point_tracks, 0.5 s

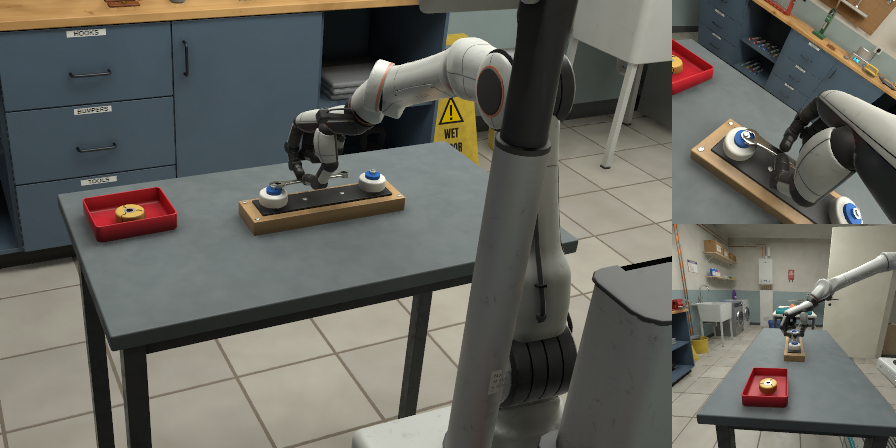R -61 -82 1629, -24 84 49, -54 -53 65, 0, tips 26 53 155, 27 80 158, 10 64 91, -14 60 81, -31 59 73. Camera 791, 6 -87 -49
0: (317.8, 125.0, 1.571)
1: (306.3, 183.3, 1.623)
2: (301.0, 178.1, 1.636)
3: (0.026, 0.053, 0.155)
4: (0.027, 0.080, 0.158)
5: (0.010, 0.064, 0.091)
6: (-0.014, 0.060, 0.081)
7: (-0.031, 0.059, 0.073)

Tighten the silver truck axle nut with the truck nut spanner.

0: (321.1, 130.3, 1.547)
1: (309.2, 188.1, 1.604)
2: (306.5, 182.5, 1.619)
3: (0.027, 0.068, 0.147)
4: (0.029, 0.063, 0.148)
5: (0.009, 0.064, 0.089)
6: (-0.015, 0.061, 0.080)
7: (-0.030, 0.059, 0.073)
